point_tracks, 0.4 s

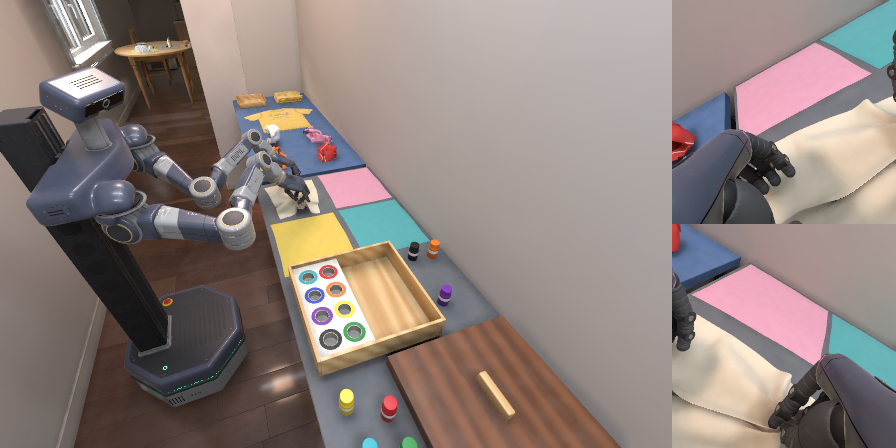R -160 -105 1250, -2 66 75, 95 -23 22, 0, tips 8 46 118, 20 43 123, 4 66 124, -12 53 121, -28 89 109. L -205 -185 1371, 12 87 47, -94 25 -22, 42, tips 11 -17 123, 25 -74 127, 3 -75 126, -12 -71 122, -27 -76 110. Base. Camera 750, -1 -78 -63
0: (292.4, 173.4, 1.161)
1: (292.5, 197.3, 1.248)
2: (297.4, 196.2, 1.253)
3: (0.008, 0.046, 0.118)
4: (0.020, 0.043, 0.123)
5: (0.004, 0.066, 0.124)
6: (-0.012, 0.053, 0.121)
7: (-0.028, 0.089, 0.109)
10: (283.0, 154.3, 1.314)
11: (281.4, 182.5, 1.364)
12: (295.2, 179.4, 1.378)
13: (0.011, -0.017, 0.123)
14: (0.025, -0.074, 0.127)
15: (0.003, -0.075, 0.126)
16: (-0.012, -0.071, 0.122)
17: (-0.027, -0.076, 0.110)
base: (0.000, 0.000, 0.000)

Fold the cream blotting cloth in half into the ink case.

0: (292.4, 173.3, 1.160)
1: (292.5, 197.2, 1.248)
2: (297.4, 196.2, 1.253)
3: (0.016, 0.045, 0.120)
4: (0.020, 0.038, 0.120)
5: (0.004, 0.065, 0.124)
7: (-0.027, 0.089, 0.110)
10: (283.2, 157.0, 1.321)
11: (281.5, 185.1, 1.370)
12: (295.6, 181.9, 1.385)
13: (0.014, -0.017, 0.124)
14: (0.022, -0.077, 0.126)
15: (0.004, -0.076, 0.126)
16: (-0.012, -0.076, 0.122)
17: (-0.027, -0.077, 0.109)
